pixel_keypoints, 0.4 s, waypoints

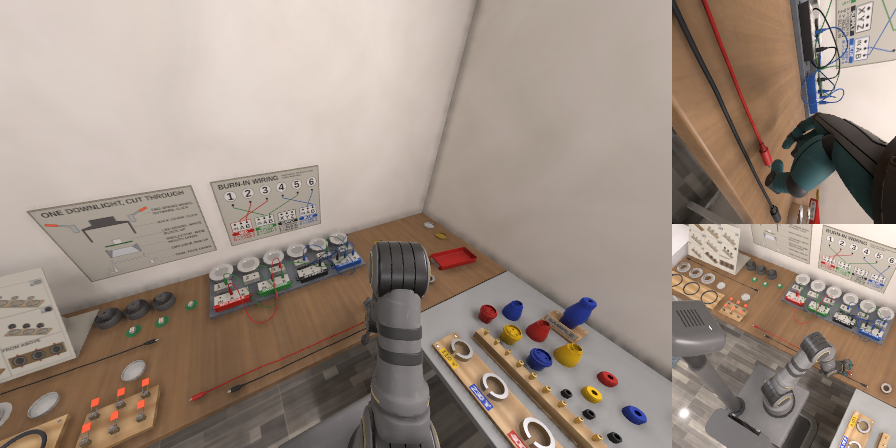R 152 322 819, 49 55 67, -43 -51 74, 10, tips 15 23 91, 15 55 91, 6 36 62. Base. Camera 756, 0 -82 -57

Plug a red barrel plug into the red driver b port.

R526620524541638526538632516t500501500i500500500m500500500 B500500500
